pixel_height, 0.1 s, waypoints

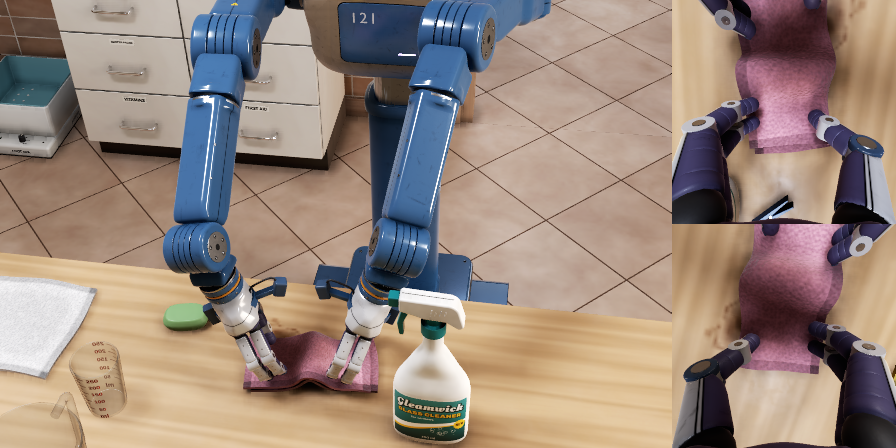R -151 1082 951, 35 94 -1, 15 -6 -99, 54, tips 0 -36 146, 12 34 146, -12 35 147. L -37 1082 941, -35 94 1, 20 7 98, 54, tips 0 36 146, 12 -35 147, -12 -36 147. Camera 1113, -3 66 75, 100 5 0

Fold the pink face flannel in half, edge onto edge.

R271355023500500500501t500500500i500500500m500500500 L344359022499501500501t500500500i500501500m500500500
